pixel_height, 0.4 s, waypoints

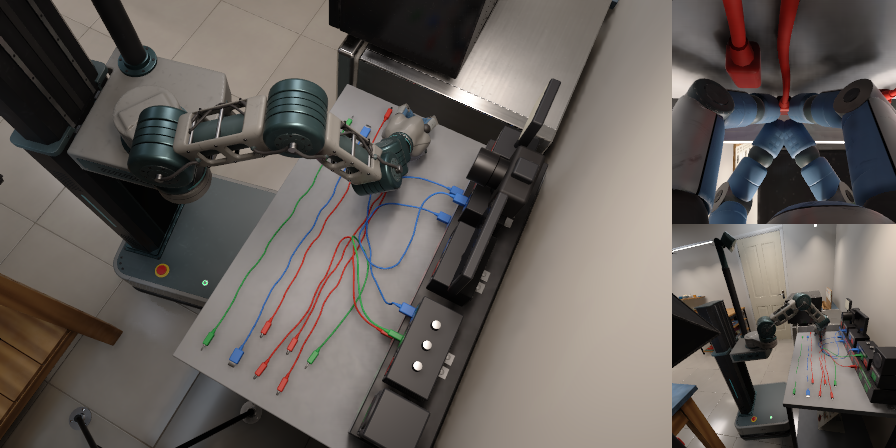R 213 1007 674, 36 59 72, -44 -57 69, 5, tips 0 -16 155, 16 0 155, 0 8 151, -8 0 151. Base. Camera 1035, 2 93 38, 100 -2 0

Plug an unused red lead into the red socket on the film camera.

R421107102500500500495t500513493i478500486m500487491r513500491 B500500500
